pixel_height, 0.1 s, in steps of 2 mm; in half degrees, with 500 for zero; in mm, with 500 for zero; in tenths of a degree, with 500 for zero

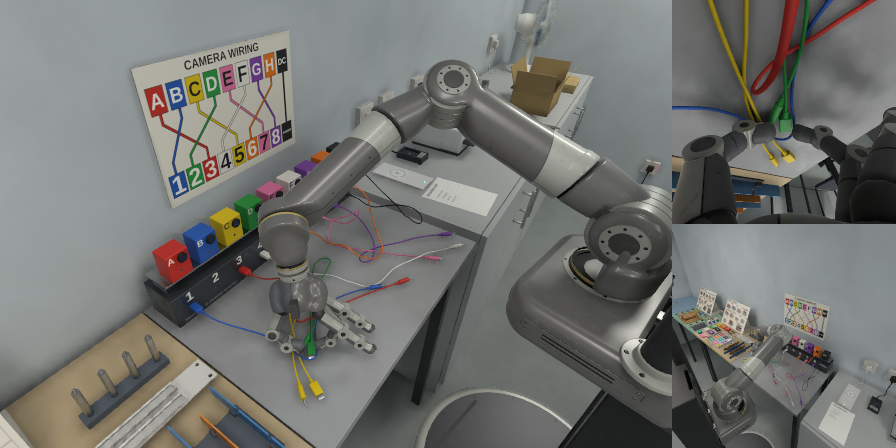R -48 694 499, 16 96 -24, 99 -16 1, 19, tips 0 -22 158, 30 125 157, 0 20 160, -30 123 158. Base. Camera 1558, 0 60 80, 100 -1 0

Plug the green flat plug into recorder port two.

R310345432500501496490t500505498i500494505m500491496r500497503 B500500500
